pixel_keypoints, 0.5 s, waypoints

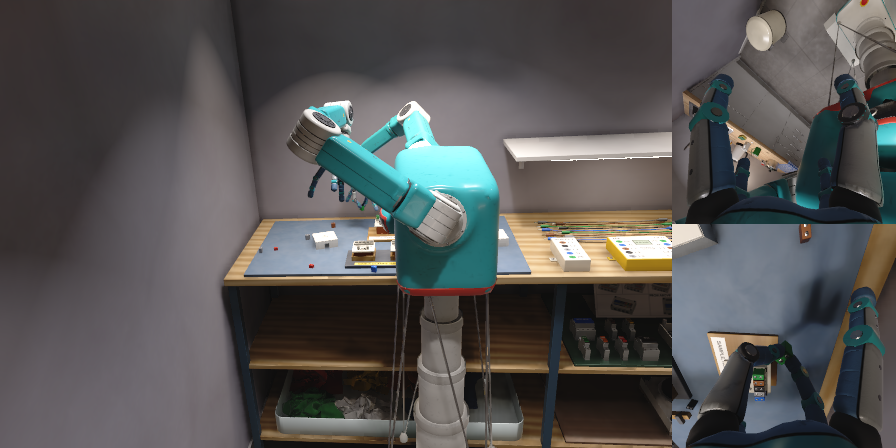R 106 -77 2197, 8 93 37, 74 -30 60, 4, tips 0 -8 121, 86 0 117, 0 9 123, -85 0 116. L 6 -81 1388, 0 99 -13, 14 13 98, 126, tips 0 73 123, 73 0 123, 0 -73 123, -73 0 123. Base. Camera 864, -7 -93 -37

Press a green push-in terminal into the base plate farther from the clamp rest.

R520446436520490440522489435t500532469i494500504m500458446r509500505 L501386500 B500500500
